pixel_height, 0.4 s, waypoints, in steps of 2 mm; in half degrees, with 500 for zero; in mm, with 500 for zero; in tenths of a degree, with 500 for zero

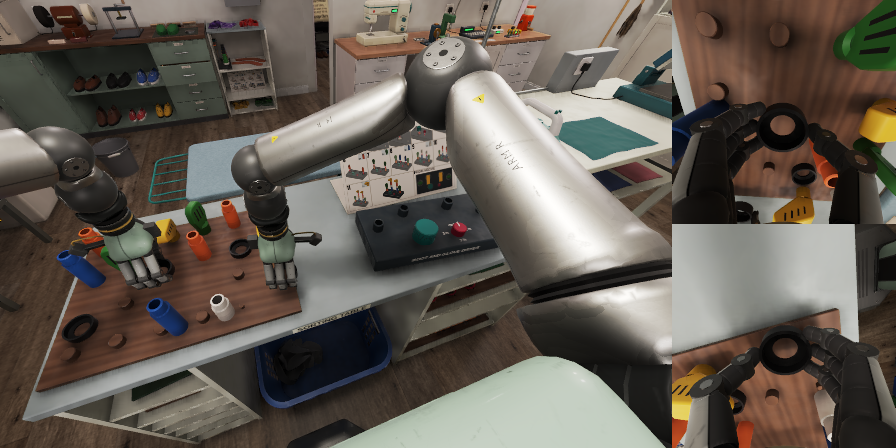R -125 551 360, 1 100 0, 11 0 -99, 54, tips 0 -35 144, 23 30 146, 0 37 147, -23 30 146. L -412 518 344, 0 100 0, -35 0 94, 54, tips 0 35 145, 23 -29 146, 0 -37 147, -23 -30 146. Base. Camera 1477, 0 73 68, 100 0 0

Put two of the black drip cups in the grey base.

R332232485500501500485t500510498i500496499m500489499r500498499 L211242499500492500485t500490499i500502500m500512499r500503500 B500500500
